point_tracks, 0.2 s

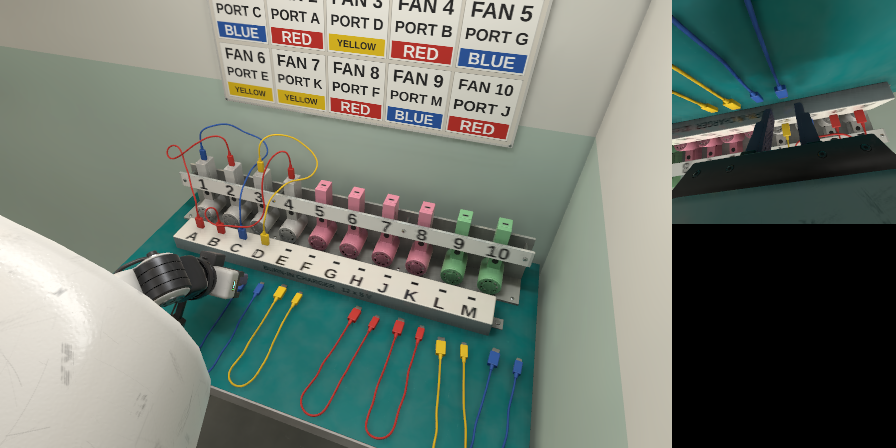R -200 103 874, 24 9 97, -95 -20 25, 30. Base. Camera 691, -1 -76 -65
0: (199.4, 277.3, 0.758)
1: (243.5, 278.7, 0.868)
2: (220.7, 273.0, 0.881)
base: (0.000, 0.000, 0.000)

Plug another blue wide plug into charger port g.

0: (205.2, 283.0, 0.781)
1: (247.6, 283.4, 0.890)
2: (225.4, 277.9, 0.903)
